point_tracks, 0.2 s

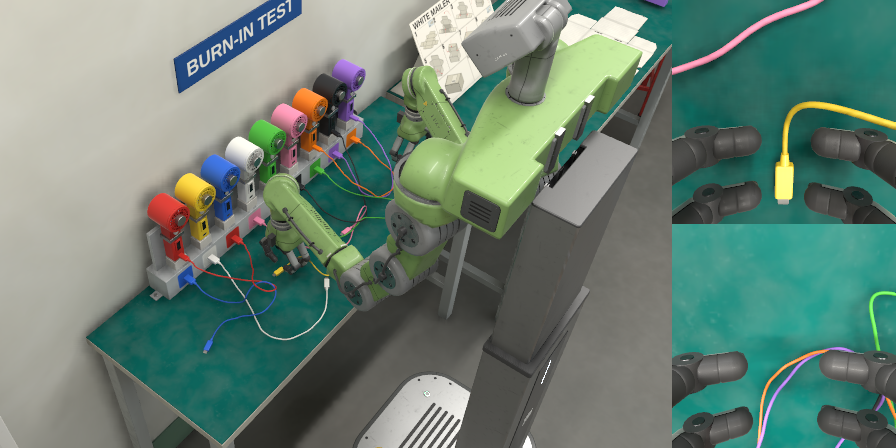R 204 -182 2125, -2 68 73, -61 57 -55, 39, tips 19 -27 131, 18 27 130, -18 27 130, -18 -27 131. L -128 97 1976, -1 68 74, 73 51 -46, 27, tips 18 22 131, 18 -21 131, -18 -21 131, -18 20 131. Base. Camera 1531, 3 -68 -73
0: (413.9, 122.7, 2.038)
1: (415.5, 151.2, 2.141)
2: (403.6, 162.3, 2.109)
3: (0.019, -0.027, 0.131)
4: (0.018, 0.027, 0.130)
5: (-0.018, 0.027, 0.130)
6: (-0.018, -0.027, 0.131)
10: (282.9, 229.6, 1.888)
11: (291.2, 266.0, 1.966)
12: (278.5, 256.3, 1.987)
13: (0.018, 0.022, 0.131)
14: (0.018, -0.021, 0.131)
15: (-0.018, -0.021, 0.131)
16: (-0.018, 0.020, 0.131)
base: (0.000, 0.000, 0.000)

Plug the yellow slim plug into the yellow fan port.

0: (413.9, 122.7, 2.038)
1: (415.5, 151.2, 2.141)
2: (403.7, 162.3, 2.109)
5: (-0.018, 0.028, 0.131)
6: (-0.018, -0.027, 0.130)
10: (283.6, 233.6, 1.898)
11: (290.8, 269.2, 1.977)
12: (279.3, 260.2, 1.996)
13: (0.018, 0.019, 0.131)
14: (0.018, -0.019, 0.131)
15: (-0.018, -0.018, 0.131)
16: (-0.018, 0.018, 0.131)
